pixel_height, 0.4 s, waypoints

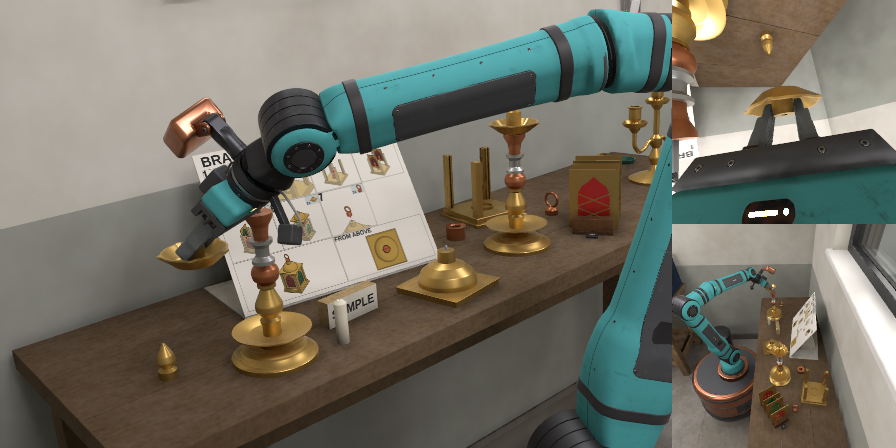R -216 302 961, -70 66 27, -37 0 -93, 27. Camera 516, -3 29 96, 100 9 0

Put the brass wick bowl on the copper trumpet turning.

R214170304501508501473
